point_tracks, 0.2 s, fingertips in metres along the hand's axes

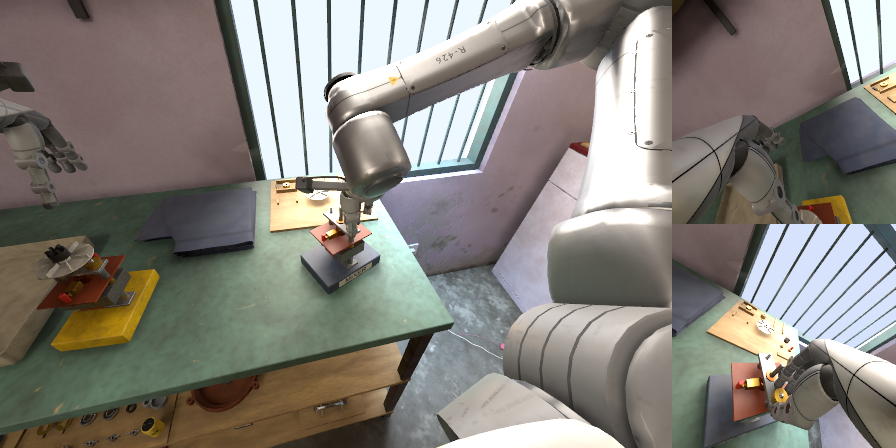R 33 1 522, 0 74 67, 6 -67 74, 19, tips 15 32 135, 26 67 136, 7 68 136, -11 44 71. L -446 -72 419, 0 76 65, 46 58 -67, 104, tips 9 10 133, 25 -112 135, 6 -113 135, -11 -113 131. Base. Head -27 41. Camera 495, 0 -76 -65
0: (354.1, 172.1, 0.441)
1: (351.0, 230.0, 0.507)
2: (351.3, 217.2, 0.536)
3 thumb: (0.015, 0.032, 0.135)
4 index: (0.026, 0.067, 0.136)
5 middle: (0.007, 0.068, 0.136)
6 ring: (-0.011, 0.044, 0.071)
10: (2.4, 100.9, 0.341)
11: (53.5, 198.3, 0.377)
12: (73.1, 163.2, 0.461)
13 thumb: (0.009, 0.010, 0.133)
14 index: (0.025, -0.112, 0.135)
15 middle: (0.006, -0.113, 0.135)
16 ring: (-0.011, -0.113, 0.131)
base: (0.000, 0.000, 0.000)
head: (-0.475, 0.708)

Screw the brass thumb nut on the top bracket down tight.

0: (353.7, 171.8, 0.442)
1: (349.8, 226.7, 0.514)
2: (352.1, 219.9, 0.529)
3 thumb: (0.016, 0.038, 0.134)
4 index: (0.026, 0.064, 0.136)
5 middle: (0.007, 0.066, 0.136)
10: (2.2, 101.0, 0.341)
11: (53.5, 198.3, 0.377)
12: (73.1, 163.2, 0.461)
